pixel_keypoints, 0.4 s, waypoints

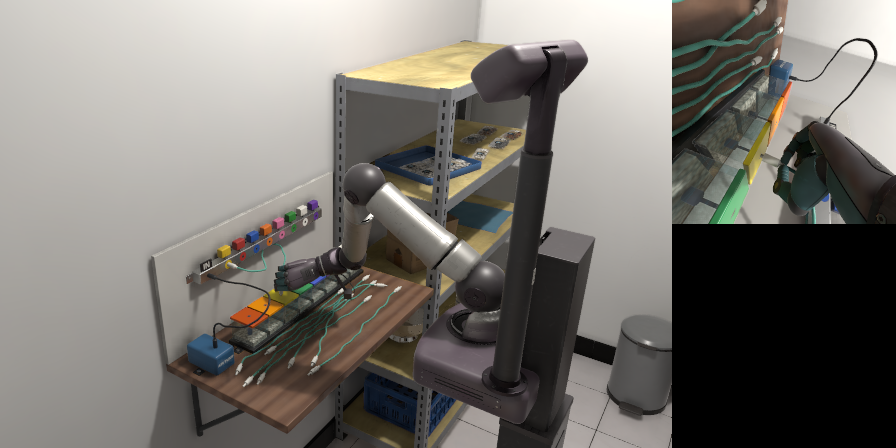R -168 171 1751, -74 15 66, -59 31 -74, 0, tips 18 36 106, 19 51 108, 7 43 66, -9 40 58, -21 40 53. Base. Camera 1854, 0 -91 -41

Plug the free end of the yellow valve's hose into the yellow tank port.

R472586504445590503441594503t502519489i504482485m500501498r499501499l500501498 B500500500
